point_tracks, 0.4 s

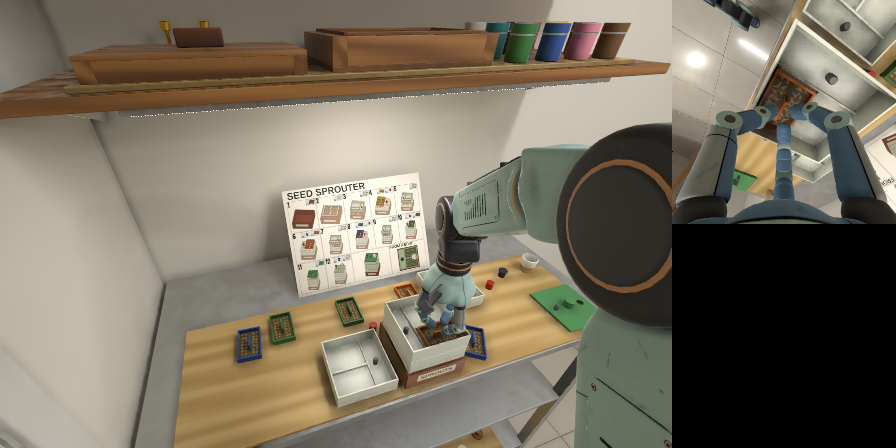R 216 205 633, 3 86 51, -30 -48 83, 17, tips 0 -16 147, 14 8 146, -14 8 146. Base. Head -16 34. Camera 662, 0 -83 -56
0: (449.2, 277.9, 0.572)
1: (445.1, 329.4, 0.618)
2: (434.8, 316.1, 0.648)
3: (0.000, -0.016, 0.147)
4: (0.014, 0.008, 0.146)
5: (-0.014, 0.008, 0.146)
base: (0.000, 0.000, 0.000)
head: (-0.279, 0.595)

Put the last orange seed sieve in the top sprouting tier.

0: (450.2, 246.5, 0.567)
1: (443.1, 301.8, 0.611)
2: (436.3, 287.1, 0.647)
3: (0.000, -0.019, 0.146)
4: (0.017, 0.009, 0.146)
5: (-0.016, 0.009, 0.146)
